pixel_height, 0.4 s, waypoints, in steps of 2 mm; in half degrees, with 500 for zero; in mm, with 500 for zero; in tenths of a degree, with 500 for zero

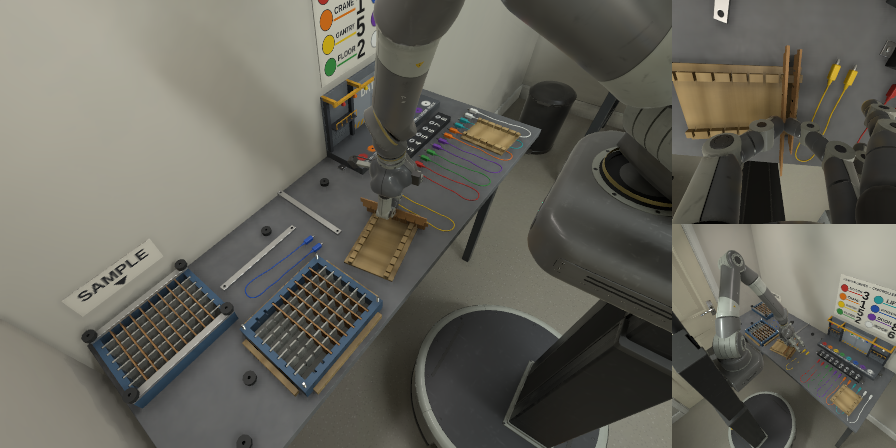R 92 669 605, 7 99 13, 47 -15 87, 0, tips 0 -12 175, 30 100 174, 0 9 177, -30 106 171. Base. Camera 1556, -6 77 64, 100 7 0

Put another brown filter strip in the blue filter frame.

R392204447500500500500t500512495i500494502m500481491r500500500
